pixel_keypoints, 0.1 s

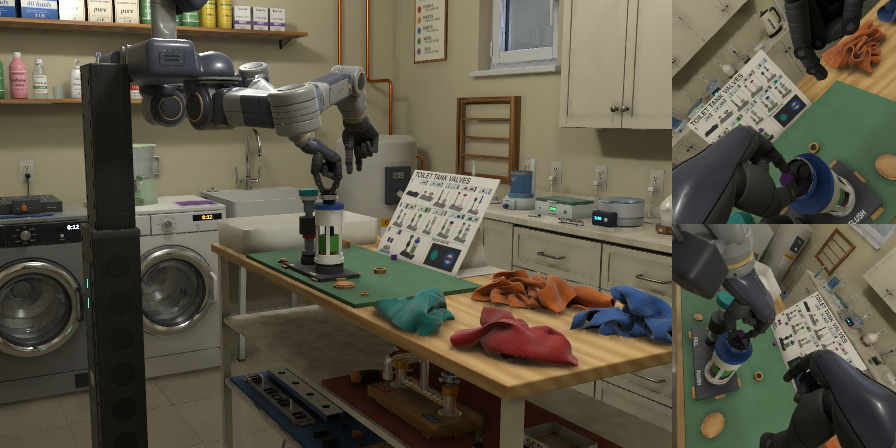R 46 -141 1853, 0 99 15, 30 -14 94, 46, tips 15 5 124, 15 89 126, 6 43 74, -10 40 66, -21 39 60. L -24 -95 1996, 1 99 15, -96 5 -29, 4, tips 16 -34 123, 16 -61 125, 6 -45 63, -10 -42 56, -22 -42 51. Base. Camera 451, 0 -99 -15

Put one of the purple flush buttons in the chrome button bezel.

R518341500514415502521413498t500500500i500501500m500500500r500500500l500500500 L490378501484446500496445501t500501500i500499500m500500500r500500500l500500500 B500500500
